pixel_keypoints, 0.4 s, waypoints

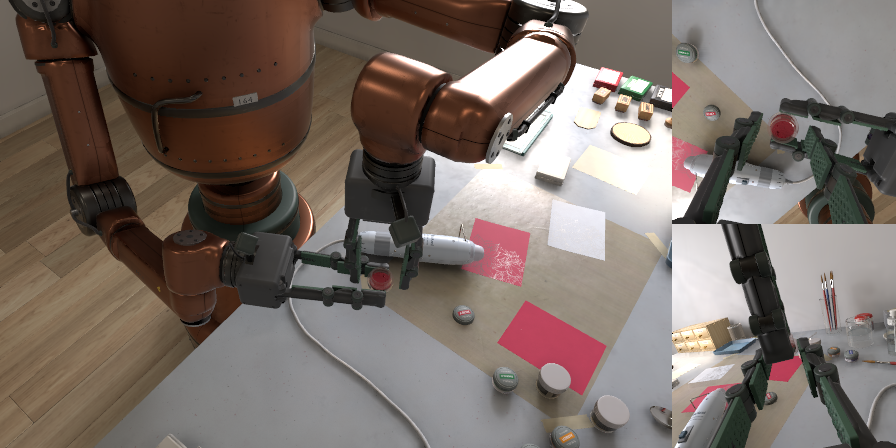R 50 84 691, 99 12 -11, -17 72 -68, 34. L 60 62 666, 0 68 73, -99 -12 11, 54. Camera 719, 0 -69 -73

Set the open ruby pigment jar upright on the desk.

R452571500537568496532607504 L550479508516566506571577506
